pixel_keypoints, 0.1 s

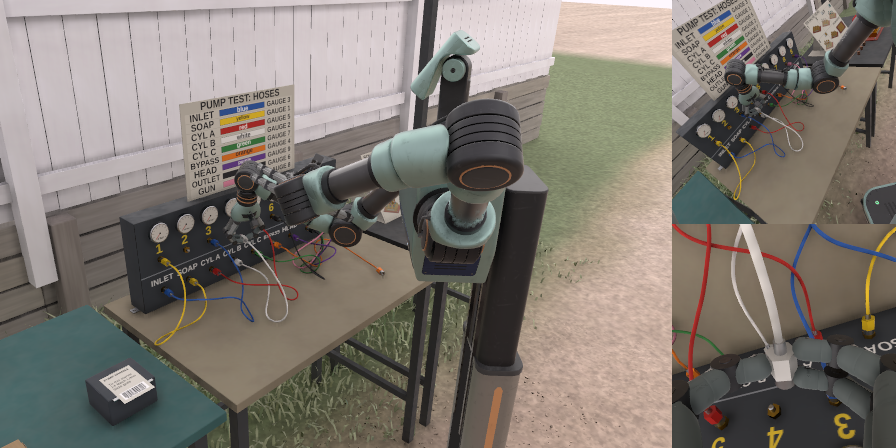R -284 51 1743, -16 79 58, -85 18 -49, 13, tips 0 -17 129, 12 14 130, -12 13 131. L -66 -59 1158, -3 -8 100, 90 44 7, 126, tips 0 102 126, 12 -103 129, -12 -103 129. Base. Camera 981, 3 -91 -42

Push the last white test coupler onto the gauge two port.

R410476500410523498404524501t500514492i500489494m500487493 L465458499499479499435431499t500500500i500500500m500500500 B536529500
